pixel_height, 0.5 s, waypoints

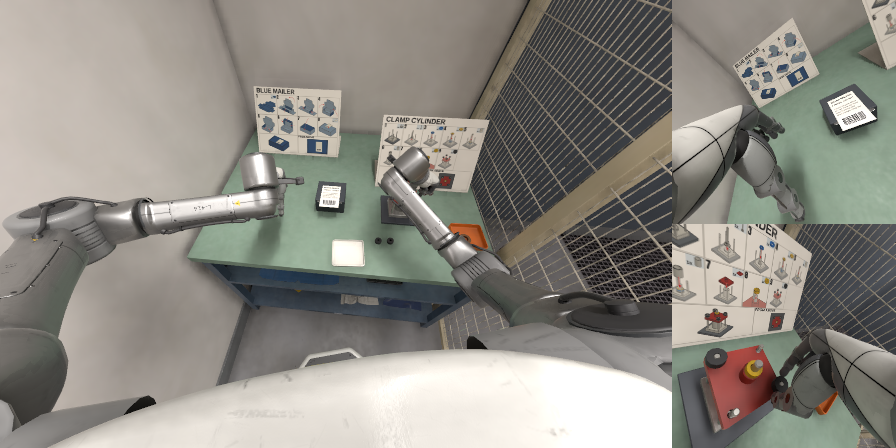R 299 616 564, 0 100 0, 87 0 49, 15, tips 15 29 134, 18 73 135, 7 47 72, -11 44 64. L -173 547 493, 0 100 0, 16 0 -99, 104, tips 9 10 133, 25 -112 135, 6 -113 135, -11 -113 131. Base. Camera 755, 0 82 58, 100 0 0

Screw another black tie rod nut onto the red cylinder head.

R416192165500496500504t500498500i499502500m500499507r500500506 L282197208500500500500 B500500500
